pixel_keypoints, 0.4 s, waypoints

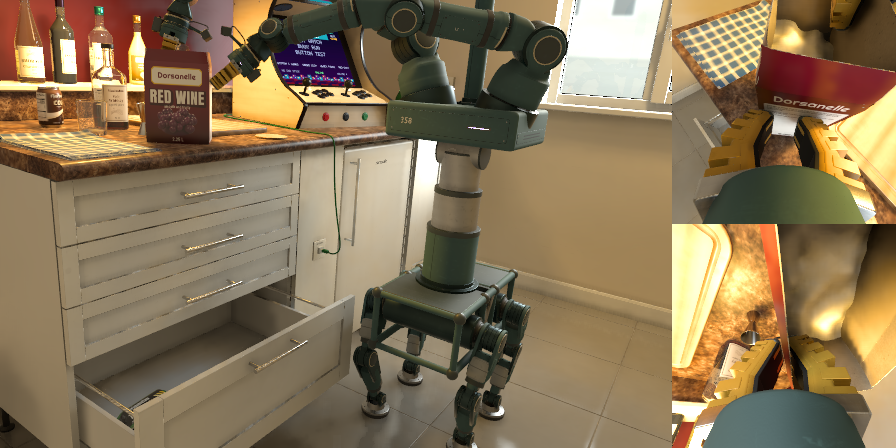R -459 -435 1441, -30 94 14, 20 21 -96, 3. L -315 -375 1413, -79 62 7, -14 -28 95, 26. Camera 936, 6 -96 -28

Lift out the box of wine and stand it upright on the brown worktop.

R340191498328258494328258500 L413246500379288496378287501
